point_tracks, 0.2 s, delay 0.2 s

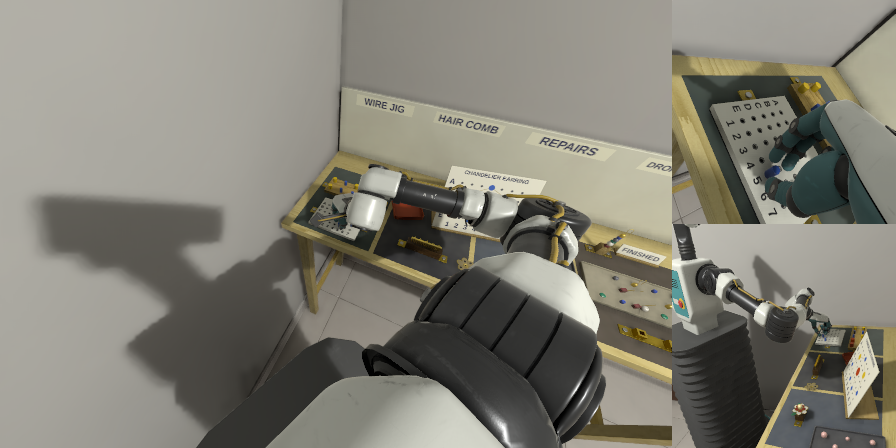R 13 -6 714, -6 52 85, -23 -83 50, 13, tips 15 33 125, 24 61 125, 6 61 125, -10 40 66, -22 39 59. Base. Head -40 49. Camera 1436, 2 -63 -77
0: (342.6, 196.3, 0.612)
1: (340.5, 225.7, 0.706)
2: (337.9, 216.6, 0.722)
3: (0.015, 0.033, 0.125)
4: (0.024, 0.061, 0.125)
5: (0.006, 0.061, 0.125)
6: (-0.010, 0.040, 0.066)
7: (-0.022, 0.039, 0.059)
base: (0.000, 0.000, 0.000)
head: (-0.701, 0.849)

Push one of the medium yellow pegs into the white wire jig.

0: (348.5, 179.3, 0.625)
1: (345.9, 211.4, 0.717)
2: (343.0, 200.8, 0.737)
3: (0.015, 0.029, 0.125)
4: (0.024, 0.064, 0.125)
5: (0.007, 0.064, 0.125)
